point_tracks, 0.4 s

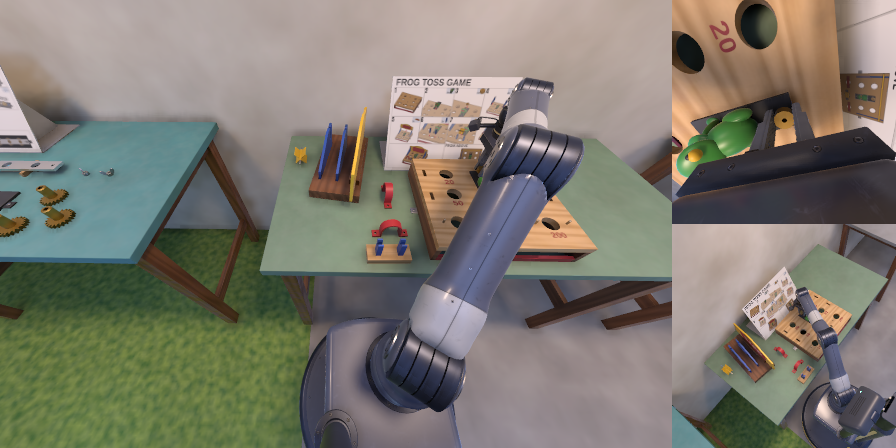R 465 -173 718, 0 59 80, 2 -80 59, 26. Base. Head 0 53. Camera 561, 0 -60 -80
0: (502.6, 134.8, 0.621)
1: (482.7, 173.7, 0.704)
2: (477.6, 164.3, 0.731)
base: (0.000, 0.000, 0.000)
head: (0.000, 0.926)

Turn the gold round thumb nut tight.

0: (502.7, 135.2, 0.622)
1: (478.1, 170.5, 0.715)
2: (482.1, 168.2, 0.722)
